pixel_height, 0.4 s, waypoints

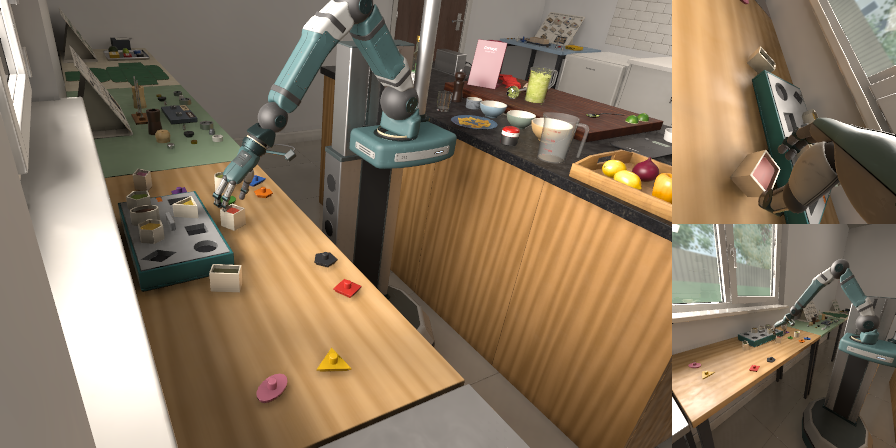R -238 569 1133, -25 96 15, -53 0 -85, 58, tips 15 11 125, 24 83 125, 7 83 125. Base. Camera 643, 3 48 88, 100 -5 0

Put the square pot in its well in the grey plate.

R233208047500500500490t500505500i500495500m500495500 B500500500
